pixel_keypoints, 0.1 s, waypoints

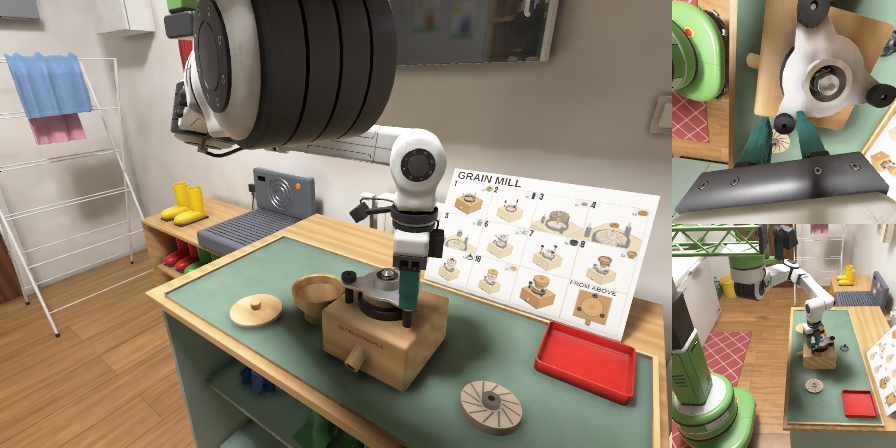R 120 115 612, 3 92 38, 26 -38 89, 35. Camera 516, -3 -92 -38

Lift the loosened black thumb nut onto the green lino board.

R575503501558612516584594487
